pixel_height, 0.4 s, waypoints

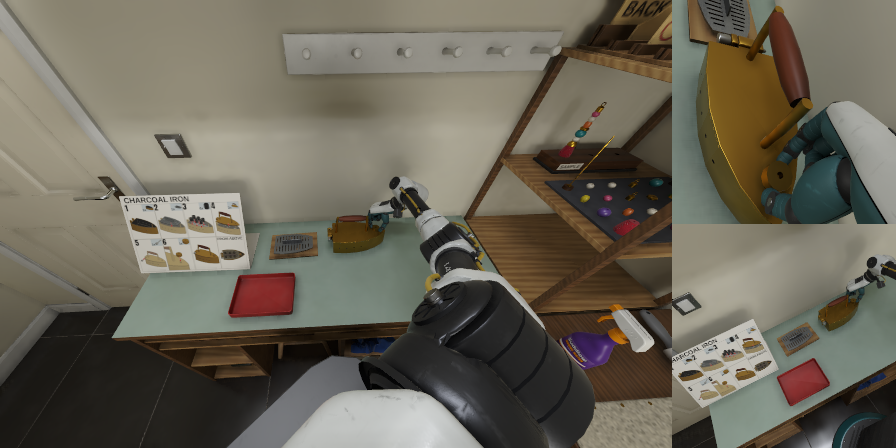R 161 670 633, -4 100 -6, -86 0 51, 14, tips 16 26 124, 15 65 126, 6 45 63, -10 43 56, -22 42 51. Base. Camera 761, 0 72 70, 100 0 0

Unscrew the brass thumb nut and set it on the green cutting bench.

R375226091497553502506t501497500i500505500m500500503r500499502l500500500 B500500500
